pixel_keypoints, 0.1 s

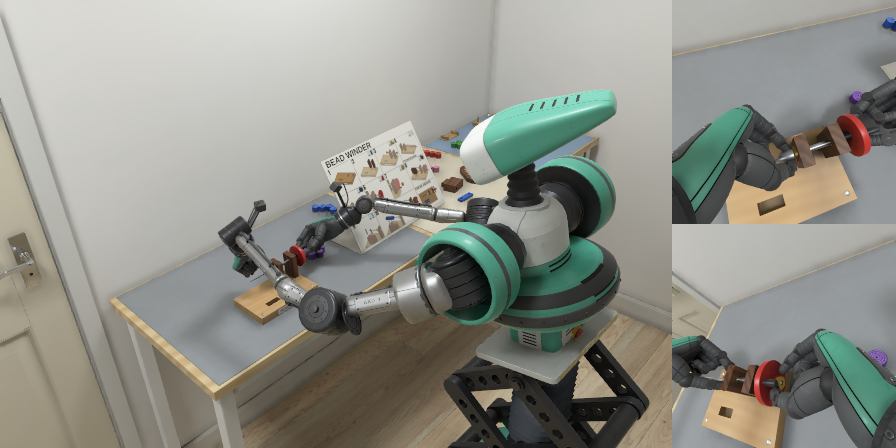R -96 77 1683, -52 76 -39, -65 -6 76, 11, tips 15 28 124, 15 65 125, 6 44 74, -9 40 66, -21 39 60. L -181 124 1613, 62 61 50, 63 0 -78, 3, tips 15 -34 124, 16 -58 126, 7 -45 63, -10 -43 55, -22 -42 51. Base. Camera 1773, -6 -87 -50

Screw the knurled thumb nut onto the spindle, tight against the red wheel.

R494495489468543504463536497t501503500i500497500m500499500r500500500l500500500 L402528500434567502432567498t501479492i504522491m500500500r500500500l500500500
